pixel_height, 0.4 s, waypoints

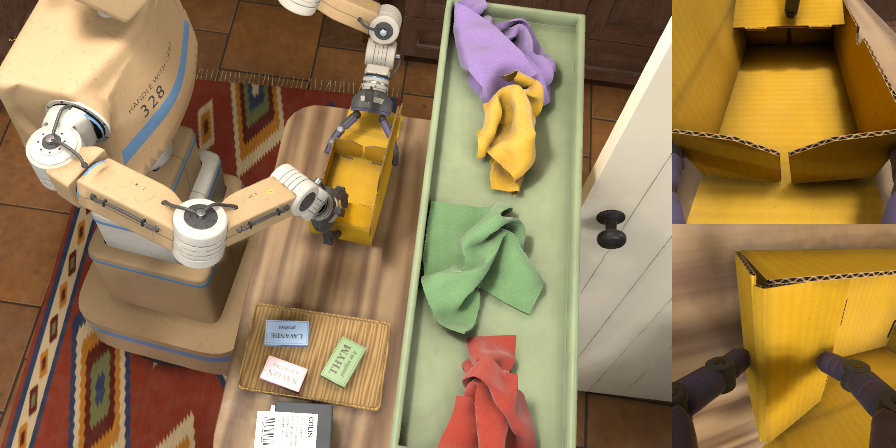R 26 1583 877, 29 90 31, 22 -38 90, 47, tips 0 -32 146, 0 32 146. L 78 1607 1056, -17 47 -87, -98 1 20, 126, tips 0 79 143, 0 -76 145. Base. Camera 1646, 1 88 48, 100 -1 0

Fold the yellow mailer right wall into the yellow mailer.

R339220052490500503481t500505499i500491499 L361154035501501501497t500487505i500526507 B500500500
